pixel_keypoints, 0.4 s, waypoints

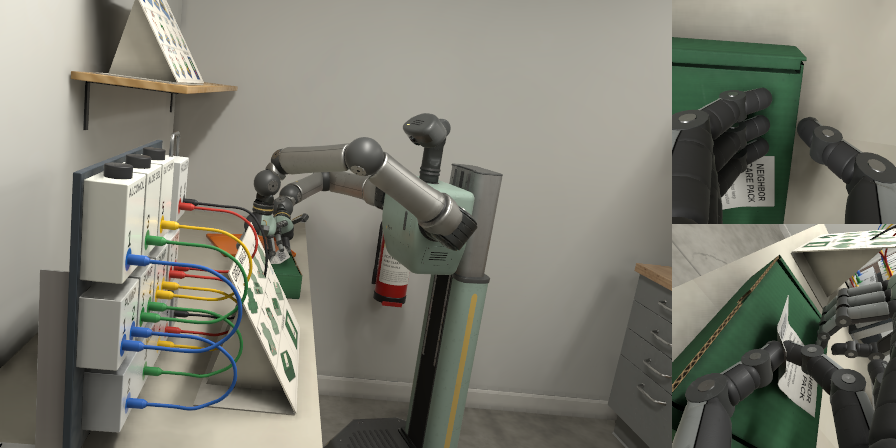R -168 78 1894, 7 57 -82, -36 -75 -56, 0, tips 0 -8 144, 23 86 142, 0 3 146, -23 77 145. L -239 109 1768, -18 96 20, -96 -14 -23, 21, tips 0 20 145, 23 -18 146, 0 -19 146, -23 -19 146. Base. Camera 1451, 13 -97 -21

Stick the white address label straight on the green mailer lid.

R444496485447544501444536495t500524486i500500500m500458462r500500500 L424498500409556500426558501t500500501i500500501m500499501r500500501 B500500500
